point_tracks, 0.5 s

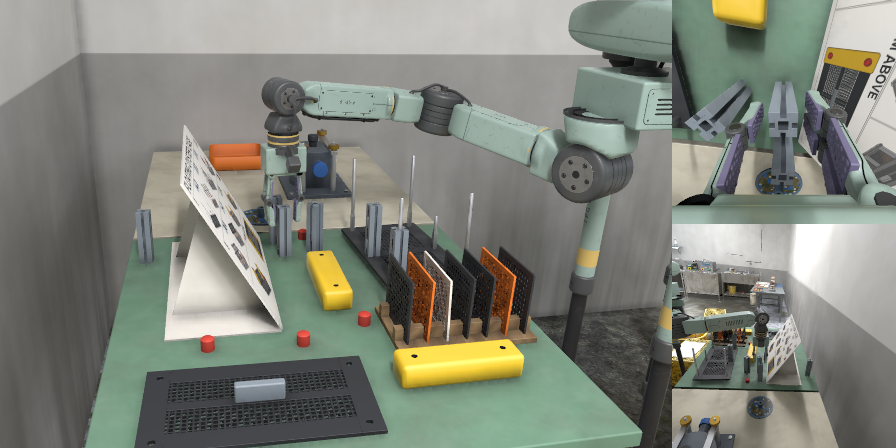R -110 -21 1337, -3 94 35, -94 10 -33, 46. Base. Camera 549, 2 -94 -35
0: (282.4, 157.2, 1.295)
1: (297.5, 211.3, 1.348)
2: (267.3, 214.2, 1.327)
base: (0.000, 0.000, 0.000)

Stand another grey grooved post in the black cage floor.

0: (282.4, 156.9, 1.295)
1: (290.8, 211.7, 1.344)
2: (274.5, 213.2, 1.332)
